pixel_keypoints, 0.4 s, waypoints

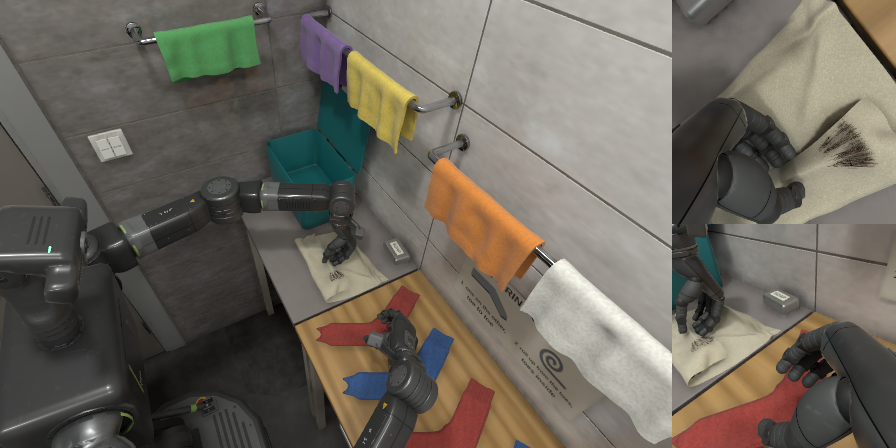R 94 245 903, -49 16 85, 60 -65 47, 47, tips 15 16 124, 21 78 125, 4 78 125, -13 78 121, -28 80 109. L -16 105 1121, -57 73 38, -70 -18 -70, 22, tips 15 -28 124, 21 -66 126, 4 -65 125, -12 -65 121, -28 -68 110. Base. Camera 1755, 0 -69 -73

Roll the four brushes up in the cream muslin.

R572660500532668502545640498t500500500i500500500m500500500r500500500l500500500 L516507496487551497501552501t500502500i500499500m500498500r500498500l500498500 B500500500
